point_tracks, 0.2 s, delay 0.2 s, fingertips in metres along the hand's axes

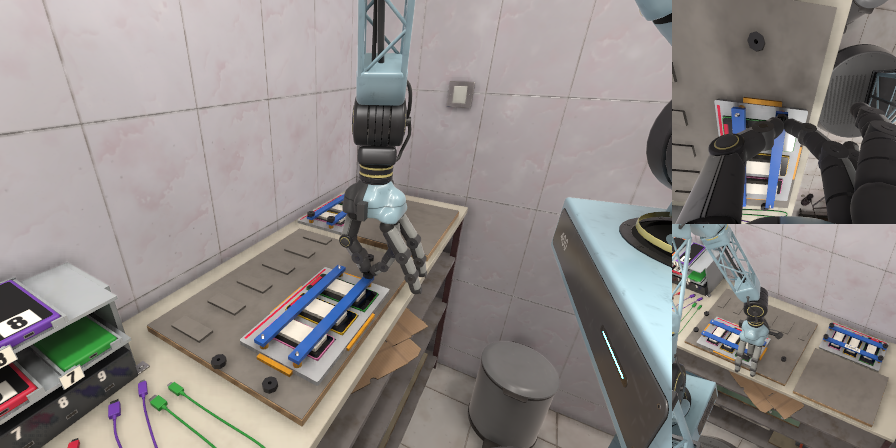R 70 79 688, -1 90 43, 89 20 -41, 0, tips 0 -12 176, 30 95 176, 0 10 179, -30 100 175. Camera 447, 1 -90 -43
0: (373.0, 207.3, 0.637)
1: (365.2, 261.4, 0.692)
2: (374.5, 263.9, 0.684)
3 thumb: (0.000, -0.012, 0.176)
4 index: (0.030, 0.095, 0.176)
5 middle: (0.000, 0.010, 0.179)
6 ring: (-0.030, 0.100, 0.175)

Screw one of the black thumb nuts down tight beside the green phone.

0: (372.9, 207.3, 0.637)
1: (364.3, 261.3, 0.693)
2: (375.4, 264.1, 0.683)
3 thumb: (0.000, -0.018, 0.176)
4 index: (0.030, 0.121, 0.161)
5 middle: (0.000, 0.015, 0.178)
6 ring: (-0.030, 0.123, 0.159)
